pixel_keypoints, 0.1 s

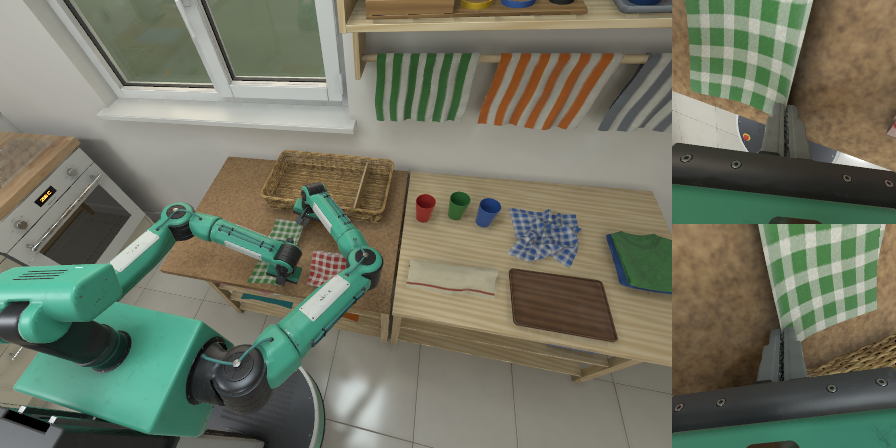R -129 -6 1284, -25 50 83, -94 -34 -7, 2. L -199 209 1137, -24 50 83, 94 33 7, 2. Base. Camera 1038, -11 -58 -80

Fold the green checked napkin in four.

R474474502472500502465495501 L449566501451586501442582500 B500500500
